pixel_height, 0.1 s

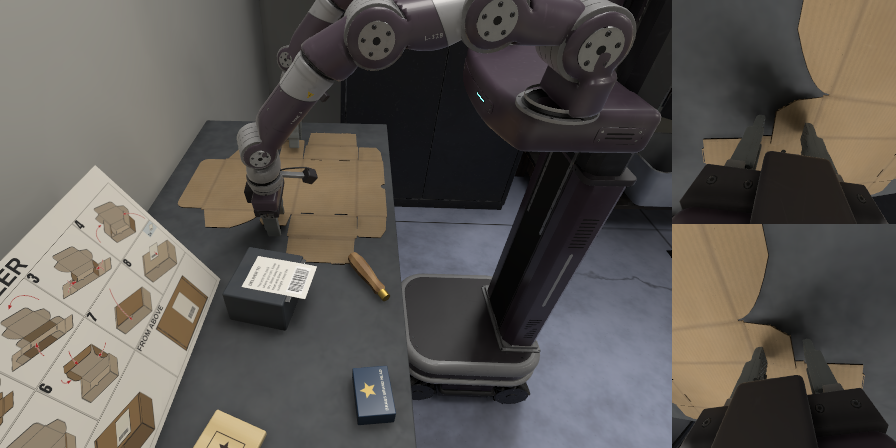R -119 576 1027, -1 97 -23, 5 23 97, 50. L -136 576 670, 2 97 22, 5 -22 97, 50. Base. Camera 604, 0 66 75, 100 0 0

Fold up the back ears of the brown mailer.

R295140029500500500500 L275219029500500501500 B500500500
